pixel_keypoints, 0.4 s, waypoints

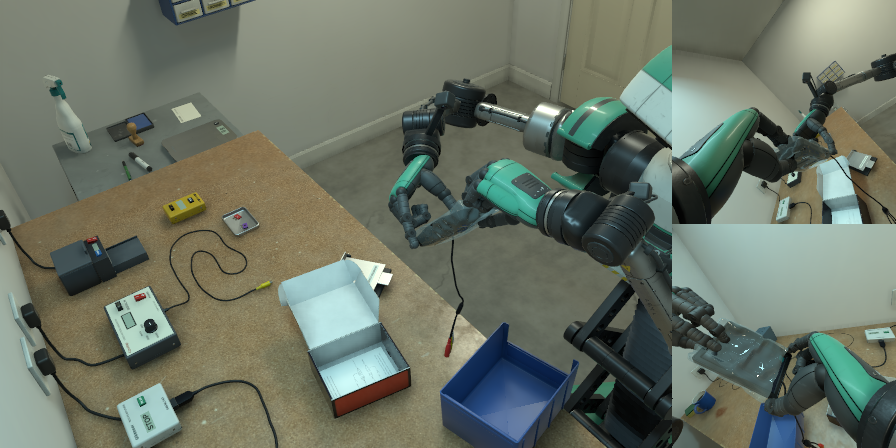R 160 9 978, 47 82 -33, -85 32 -42, 55, tips 15 2 124, 15 99 126, 6 43 72, -10 40 65, -22 39 58. L 199 -24 876, -37 33 87, 49 87 -13, 12, tips 14 -25 125, 25 -52 126, 8 -53 127, -10 -43 56, -22 -42 51. Camera 1862, -11 -77 -63

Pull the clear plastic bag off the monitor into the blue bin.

R562417500618497499583518501t500503501i500496500m500500499r500501498l500500499 L695421500644481501636463499t502478494i496510496m498510495r500500500l500500500
